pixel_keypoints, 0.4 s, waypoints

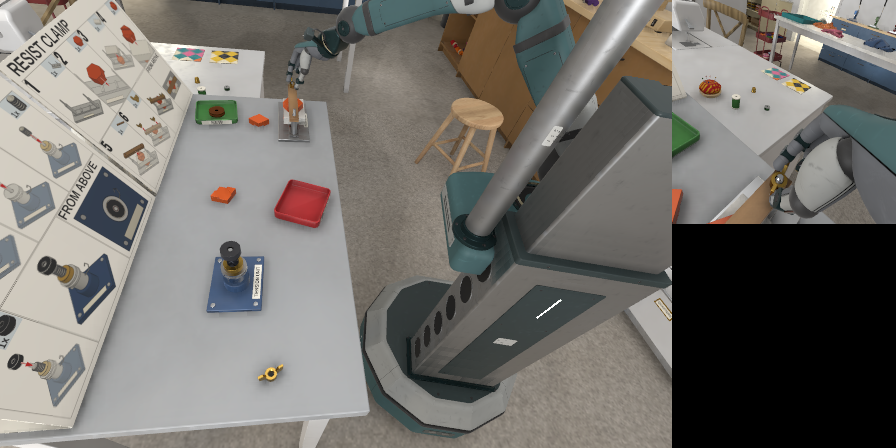R -124 -403 925, -51 68 52, -40 -73 56, 9, tips 4 29 123, 17 61 125, 6 44 73. Base. Camera 539, 11 -65 -75

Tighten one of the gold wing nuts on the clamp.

R471218496458287506454282500t511502501i498502500m500500499 B500500500
